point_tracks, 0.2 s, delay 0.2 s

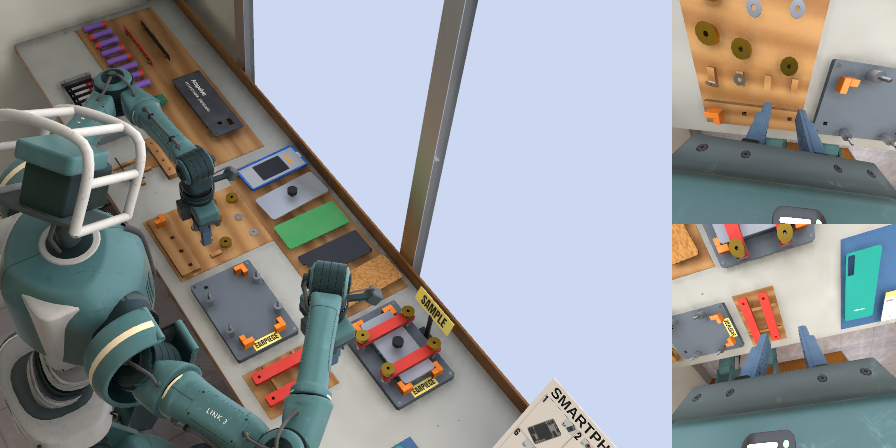R -20 227 1590, -4 64 76, 53 66 -53, 40. L -289 19 1897, -5 64 77, 47 70 -55, 34. Base. Camera 1545, 5 -64 -77
0: (326.5, 310.5, 1.499)
1: (315.3, 336.0, 1.606)
2: (332.9, 360.5, 1.575)
10: (197.4, 195.1, 1.805)
11: (206.4, 240.6, 1.882)
12: (196.9, 223.1, 1.912)
base: (0.000, 0.000, 0.000)

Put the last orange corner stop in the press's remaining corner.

0: (326.4, 310.5, 1.499)
1: (315.3, 335.9, 1.606)
2: (332.9, 360.4, 1.574)
10: (176.5, 183.3, 1.822)
11: (192.7, 223.8, 1.910)
12: (170.4, 216.3, 1.920)
